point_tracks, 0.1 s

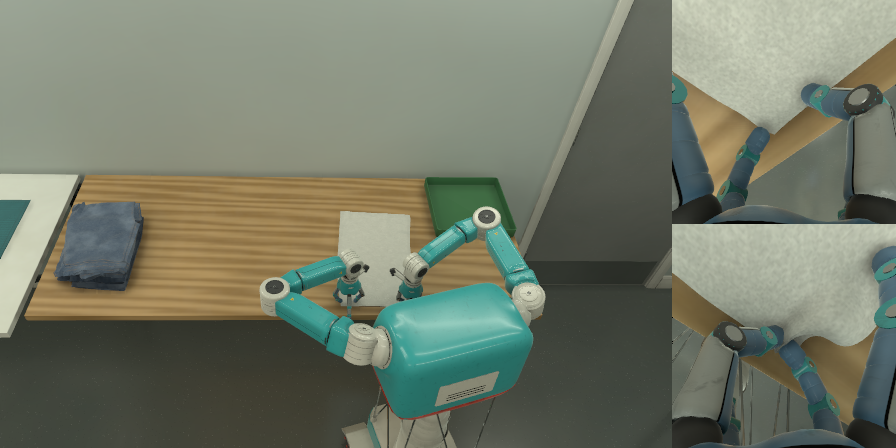R 263 291 2024, -3 70 71, 100 1 3, 0, tips 0 -8 120, 77 0 120, 0 4 118, -80 0 120. L 44 276 2009, -3 70 71, 100 0 3, 38, tips 0 26 123, 96 0 109, 0 -26 123, -96 0 108. Base. Camera 1643, 4 -70 -71
0: (411.2, 282.0, 1.939)
1: (404.1, 302.4, 2.024)
2: (409.6, 302.5, 2.025)
3: (0.000, -0.008, 0.120)
4: (0.077, 0.000, 0.120)
5: (0.000, 0.004, 0.118)
6: (-0.080, 0.000, 0.120)
10: (348.5, 278.2, 1.924)
11: (355.1, 299.0, 2.010)
12: (339.0, 299.0, 2.008)
13: (0.000, 0.026, 0.123)
14: (0.096, 0.000, 0.109)
15: (0.000, -0.026, 0.123)
16: (-0.096, 0.000, 0.108)
base: (0.000, 0.000, 0.000)

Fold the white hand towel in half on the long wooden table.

0: (411.1, 282.6, 1.941)
1: (404.2, 303.1, 2.026)
2: (409.6, 303.1, 2.027)
3: (0.000, 0.016, 0.100)
4: (0.076, 0.000, 0.122)
5: (0.000, -0.026, 0.088)
6: (-0.085, 0.000, 0.117)
10: (350.5, 278.4, 1.924)
11: (357.7, 299.3, 2.010)
12: (340.7, 299.3, 2.008)
13: (0.000, 0.028, 0.123)
15: (0.000, -0.028, 0.123)
16: (-0.096, 0.000, 0.109)
